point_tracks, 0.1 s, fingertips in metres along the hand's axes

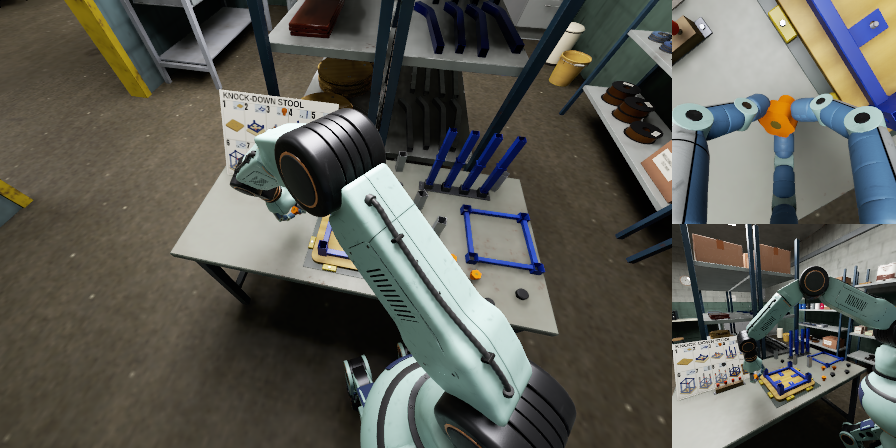R -130 -46 818, 28 25 92, 26 91 -33, 22, tips 0 -21 145, 13 7 143, -18 11 145. Base. Camera 783, 0 -55 -84
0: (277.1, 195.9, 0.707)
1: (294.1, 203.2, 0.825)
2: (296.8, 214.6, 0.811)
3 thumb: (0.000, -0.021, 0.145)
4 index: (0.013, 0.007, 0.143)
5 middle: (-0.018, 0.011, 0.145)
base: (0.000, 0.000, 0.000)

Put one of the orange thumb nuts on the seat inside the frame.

0: (277.4, 196.0, 0.706)
1: (294.8, 205.2, 0.822)
2: (296.5, 212.6, 0.813)
3 thumb: (0.000, 0.000, 0.134)
4 index: (-0.002, -0.001, 0.134)
5 middle: (0.006, -0.010, 0.125)
base: (-0.032, -0.032, 0.000)
